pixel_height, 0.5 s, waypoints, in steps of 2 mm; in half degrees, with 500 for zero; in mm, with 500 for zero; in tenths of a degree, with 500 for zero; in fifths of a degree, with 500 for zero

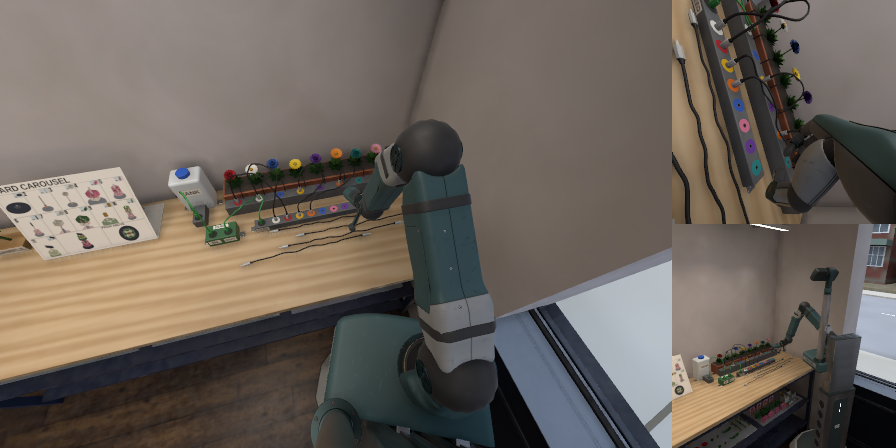R 78 758 585, 25 91 34, -59 -13 79, 11, tips 18 29 106, 17 66 107, 6 44 74. Base. Head 10 57. Camera 893, 0 84 54, 100 0 0

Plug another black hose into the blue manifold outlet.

R369225025475542525499t500500500i500500500m500500500 B500500500
